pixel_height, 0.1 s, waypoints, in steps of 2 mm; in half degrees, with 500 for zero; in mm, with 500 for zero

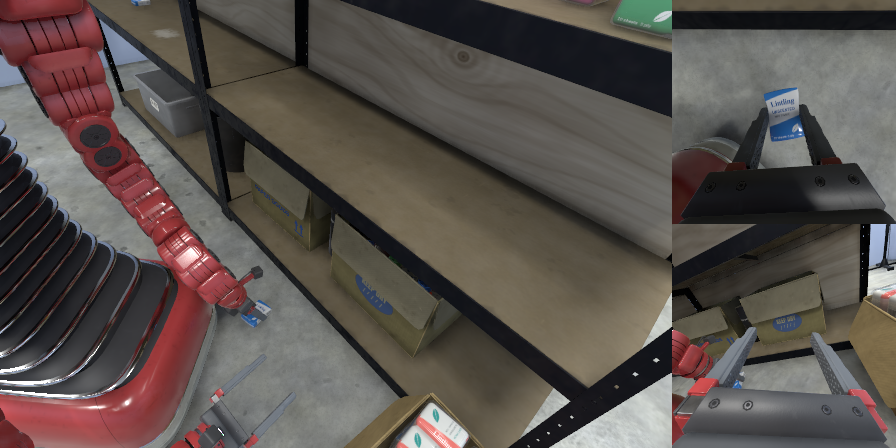R -74 706 294, 65 7 76, 68 40 -62, 80. L -169 902 566, 26 92 29, 74 0 -67, 43. Camera 1028, 4 69 72, 100 -6 0

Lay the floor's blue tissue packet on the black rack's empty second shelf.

R274378161500500500500 L267300097498527500499
